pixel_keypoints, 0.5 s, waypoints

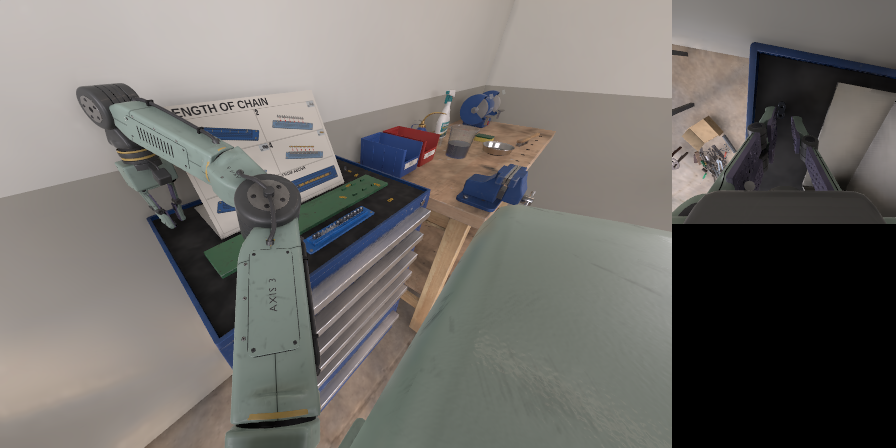R -405 -19 557, 0 80 61, 58 -49 65, 19. Base. Head -49 37. Camera 353, 0 -80 -60

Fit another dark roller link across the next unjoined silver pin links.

R311421513328492517341484505 B500500500 E500500
